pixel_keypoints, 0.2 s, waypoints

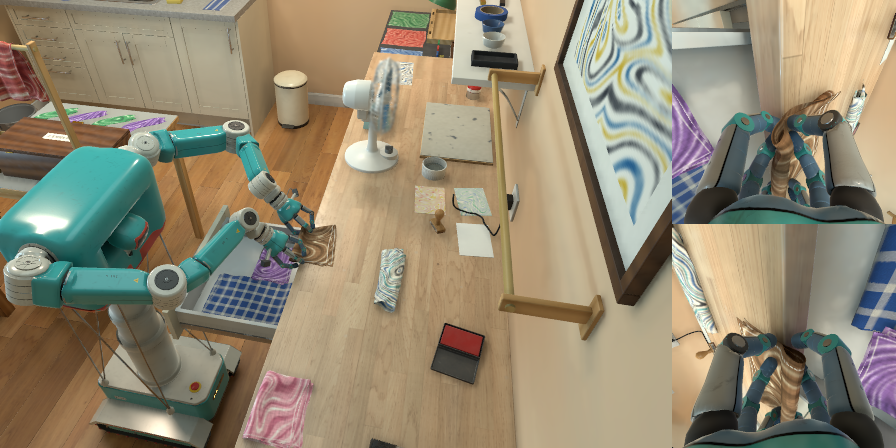R -114 109 1482, 71 55 44, -38 -23 90, 25, tips 0 -20 123, 20 0 123, 0 19 122, -20 0 122. L -87 20 1574, 68 66 31, 67 -73 10, 10, tips 0 13 119, 10 0 118, 0 -10 118, -11 0 119. Base. Camera 2011, -1 -73 -69

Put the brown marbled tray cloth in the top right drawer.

R433520500464552508461550493t500512494i484500491m500484492r517500492 L447472500475504500471511501t500494498i495500498m500506498r508500497 B500500500
